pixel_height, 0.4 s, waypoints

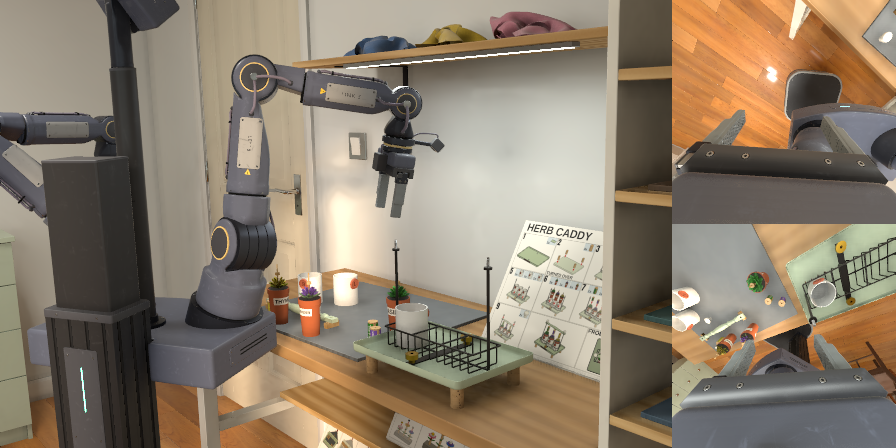R 103 233 1563, -17 98 5, 27 9 -96, 85. L -573 276 1835, 0 100 0, 92 0 -39, 110. Base. Camera 564, -1 17 99, 100 4 0

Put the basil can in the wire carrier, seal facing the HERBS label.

R362208312516439490500 L113217288 B500500500
